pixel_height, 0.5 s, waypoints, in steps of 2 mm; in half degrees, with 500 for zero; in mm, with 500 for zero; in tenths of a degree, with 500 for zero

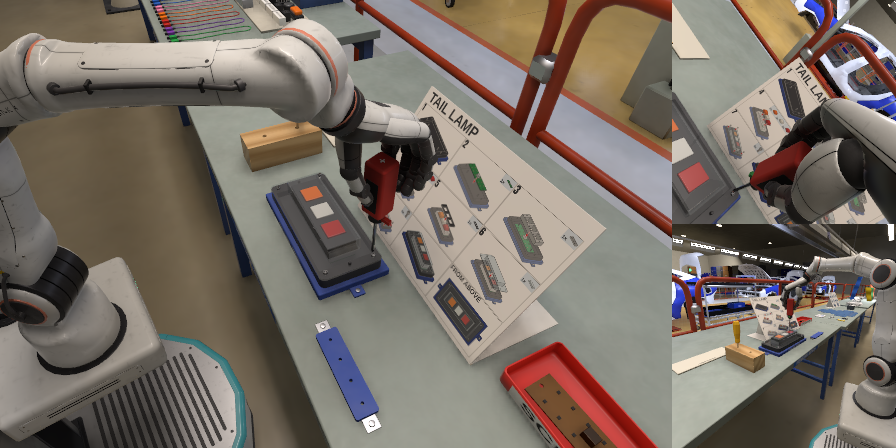R 68 468 539, 12 99 -4, 68 -5 73, 36, tips 24 43 175, 30 100 178, 5 100 178, -18 93 173, -39 96 155. Base. Camera 1533, 0 72 70, 100 0 0

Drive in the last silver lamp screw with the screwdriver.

R373169545500507502485t500531488i499476494m500491497l500500500 B500500500
